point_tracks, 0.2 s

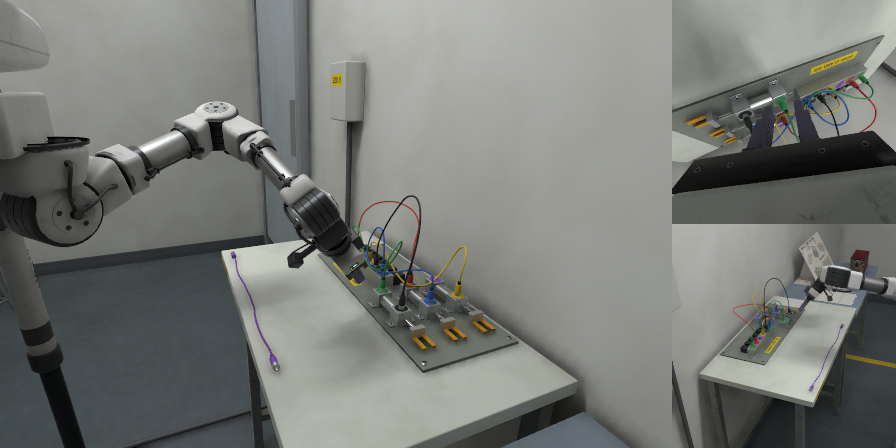R 39 104 812, 32 55 77, -52 -57 63, 28. Base. Camera 1335, 1 -94 -33
0: (335.2, 242.6, 0.720)
1: (359.5, 278.6, 0.797)
2: (347.1, 263.9, 0.828)
base: (0.000, 0.000, 0.000)

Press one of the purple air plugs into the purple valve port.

0: (315.0, 228.6, 0.749)
1: (332.9, 267.5, 0.828)
2: (326.4, 250.7, 0.858)
